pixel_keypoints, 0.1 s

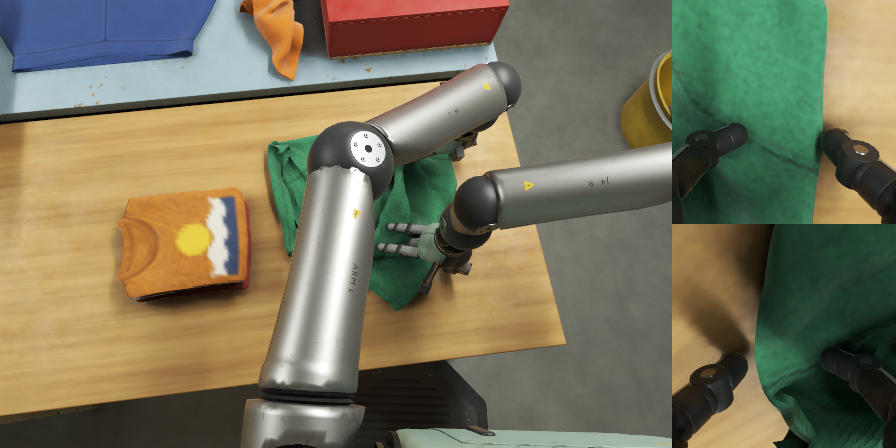R 189 72 915, -2 30 95, -90 -42 12, 45, tips 0 -32 145, 23 103 129, 0 30 147, -23 103 129. L 216 -158 984, -4 12 99, 99 -11 5, 46, tips 0 33 145, 23 -102 129, 0 -30 146, -23 -103 129. Base. Camera 913, 1 -30 -95

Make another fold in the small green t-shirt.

R610530503611564502578542503t500500500i500500500m500500500r500500500 L617361503614386503587390503t500500500i500500500m500500500r500500501
